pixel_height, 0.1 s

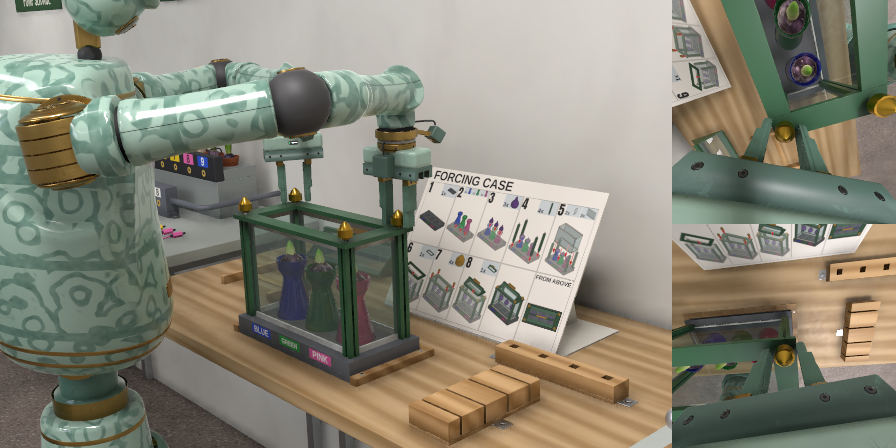R 87 352 1415, -1 100 1, 73 1 -68, 34. L -96 352 1640, 0 100 -1, -99 0 -15, 34. Base. Camera 600, -1 24 97, 100 5 0

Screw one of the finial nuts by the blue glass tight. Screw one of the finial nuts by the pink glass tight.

R397218248501448499500 L295195248500448500500 B500500500
